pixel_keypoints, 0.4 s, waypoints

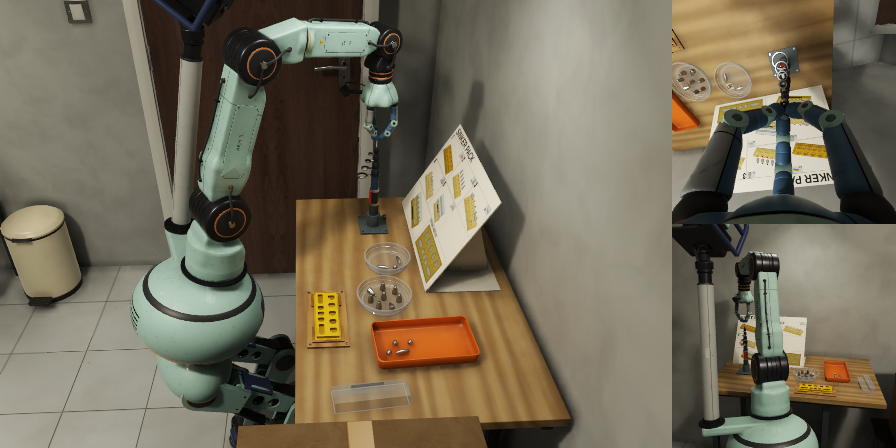R 110 -237 1575, -1 82 57, 63 -44 64, 4, tips 0 -9 146, 9 6 146, -9 4 146. Base. Camera 987, 0 -83 -56

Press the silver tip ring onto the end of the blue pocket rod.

R542305502539371504542367501t501508496i488492493m511496494 B500500500
